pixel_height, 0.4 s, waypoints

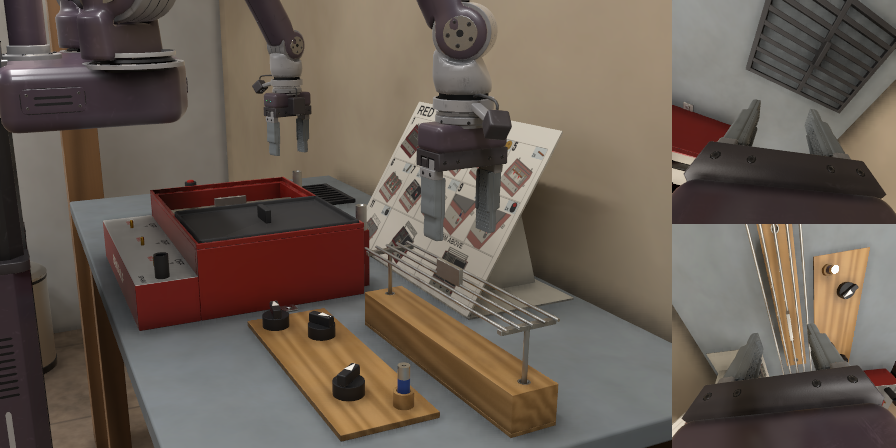R 144 251 888, 0 100 0, -90 0 -43, 64. L -110 297 1698, 0 100 -2, 79 1 61, 64. Base. Camera 439, 0 27 96, 100 2 0

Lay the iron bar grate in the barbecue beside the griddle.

R459223188 L291159098501530500500 B500500500
